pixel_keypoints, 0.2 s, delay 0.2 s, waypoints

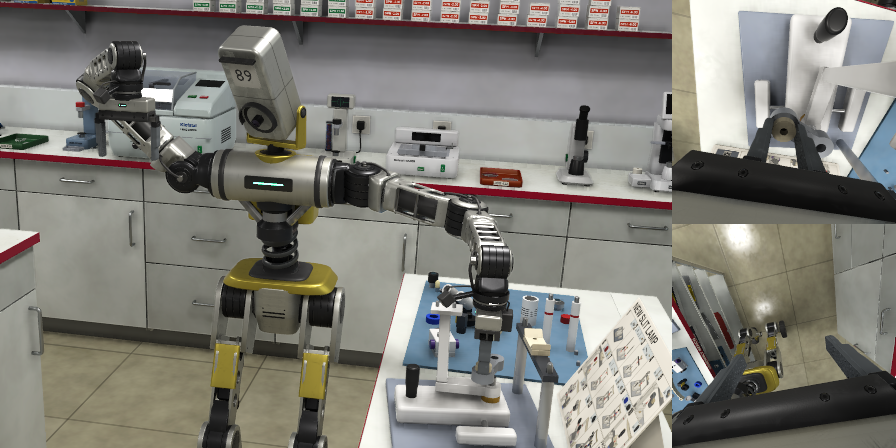R -454 -156 1778, -4 96 28, -99 -8 14, 110. L 285 270 1569, -4 96 28, 19 -27 94, 30. Base. Camera 846, 4 -96 -28

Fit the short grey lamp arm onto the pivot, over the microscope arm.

R291310500 L651626501645708492644715510 B501500500
